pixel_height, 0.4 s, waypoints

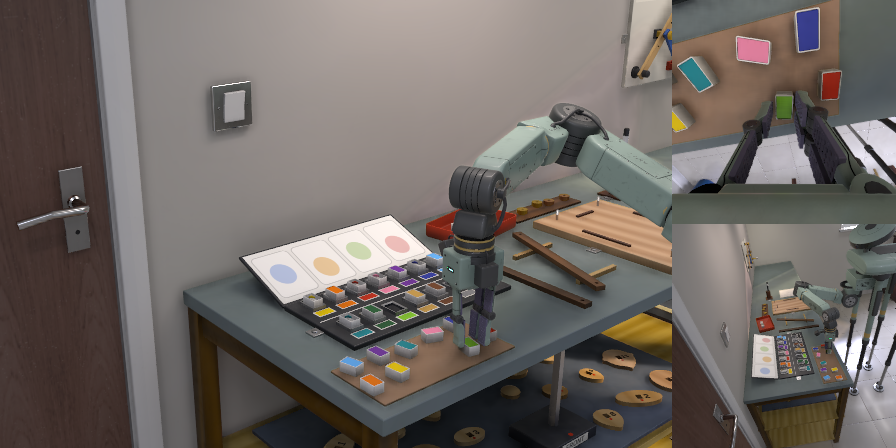R 214 657 1280, 0 100 0, 90 0 44, 27. Base. Camera 685, 0 34 94, 100 1 0

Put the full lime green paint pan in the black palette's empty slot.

R468337020500500500484 B500500500
